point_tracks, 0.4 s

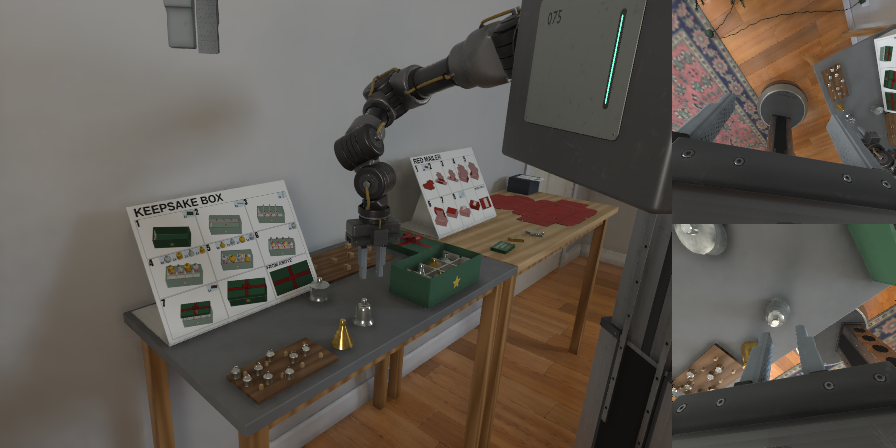R 79 107 1044, -2 95 31, 95 -8 30, 29. L -127 -171 426, -3 95 31, -8 -31 95, 110. Base. Camera 546, 3 -95 -31
0: (372.5, 219.5, 1.007)
1: (360.0, 271.7, 1.036)
2: (380.0, 269.3, 1.051)
10: (187.3, -118.0, 0.388)
11: (208.4, 40.6, 0.487)
12: (179.6, 30.8, 0.364)
base: (0.000, 0.000, 0.000)

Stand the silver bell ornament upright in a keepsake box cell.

0: (367.5, 221.8, 0.998)
1: (354.5, 274.0, 1.029)
2: (375.0, 272.0, 1.043)
10: (189.3, -118.5, 0.389)
11: (209.8, 40.1, 0.488)
12: (181.6, 29.9, 0.365)
